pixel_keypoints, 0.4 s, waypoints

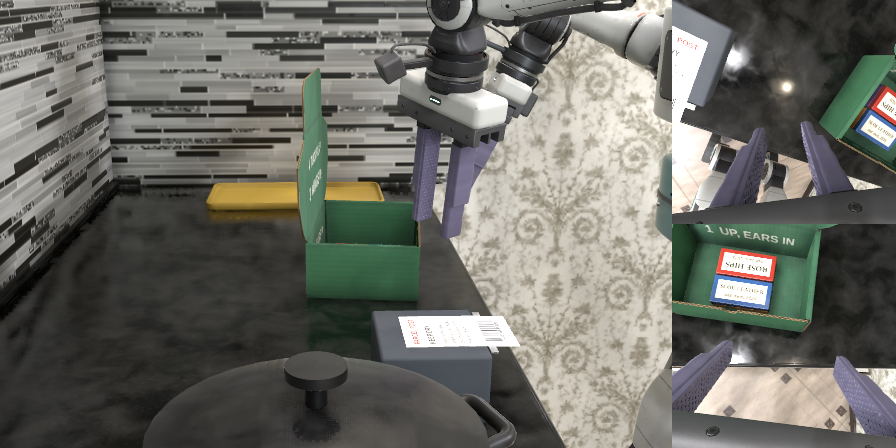R 198 -79 1268, -43 86 29, 9 -28 96, 116. L 120 -7 965, -5 88 47, -58 -41 71, 40. Base. Camera 1291, 0 -96 -28

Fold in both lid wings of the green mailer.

R631298571592399591613397550 L510353509477467511522489542 B500500500
